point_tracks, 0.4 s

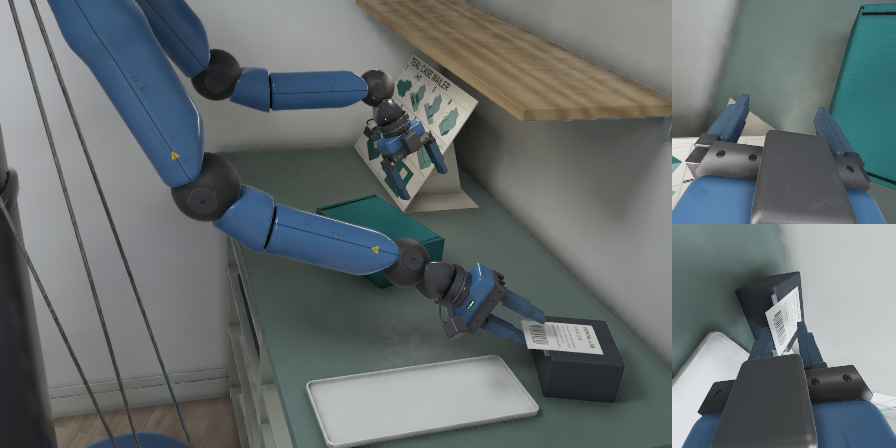R 302 159 1141, 88 45 15, 47 -77 -43, 37. L 184 -92 1544, 46 82 33, -79 55 -28, 94. Base. Camera 735, 5 -89 -45
0: (461.8, 291.1, 1.123)
1: (516.6, 337.3, 1.153)
2: (537.7, 311.5, 1.128)
10: (397.0, 131.1, 1.505)
11: (401.2, 194.4, 1.528)
12: (441.5, 165.8, 1.560)
base: (0.000, 0.000, 0.000)

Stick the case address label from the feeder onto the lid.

0: (463.2, 292.1, 1.123)
1: (524.7, 330.1, 1.145)
2: (532.2, 321.1, 1.137)
10: (397.0, 130.8, 1.504)
11: (401.2, 194.1, 1.528)
12: (441.6, 165.5, 1.559)
